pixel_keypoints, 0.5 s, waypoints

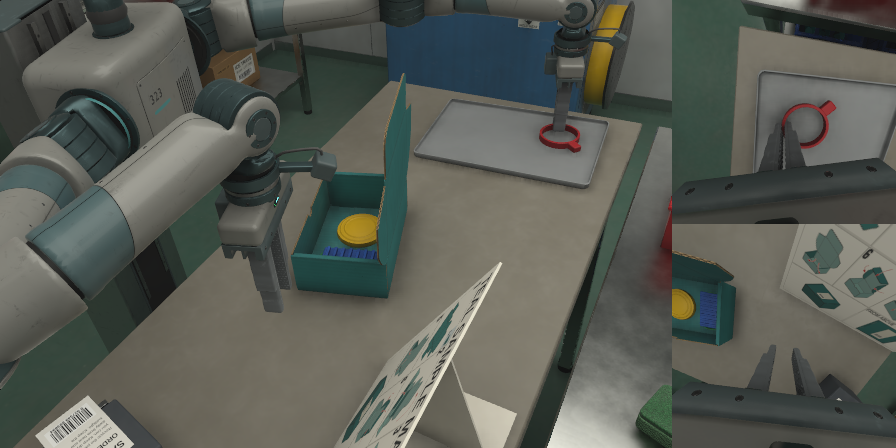R -77 89 786, 10 76 64, -20 64 -74, 30. L 485 -218 1307, 10 77 63, -23 64 -74, 5. Base. Camera 1580, -10 -77 -64

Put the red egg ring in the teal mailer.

R425494500 L718232462710317466710310463 B500500500
